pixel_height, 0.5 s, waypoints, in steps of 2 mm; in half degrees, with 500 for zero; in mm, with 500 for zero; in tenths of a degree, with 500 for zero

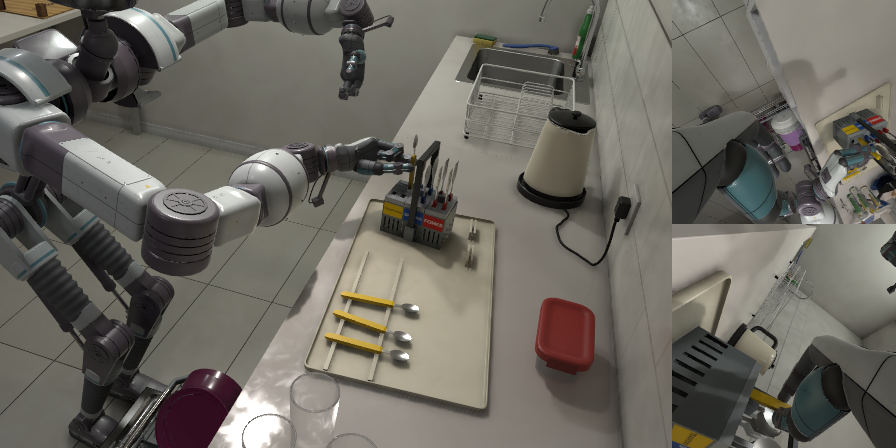R 211 643 1223, 91 -8 -41, 40 -10 91, 0, tips 22 43 153, 24 72 155, 9 55 80. L 73 560 1510, -17 0 -99, -1 -100 0, 29, tips 22 -34 153, 30 -82 155, 6 -83 154. Base. Camera 1699, 4 56 83, 100 -7 0

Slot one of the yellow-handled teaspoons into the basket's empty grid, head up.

R407173515502500501499t501505499i501494498m500500501 L349080570500500500501t500500500i500501500m500500500 B500500500
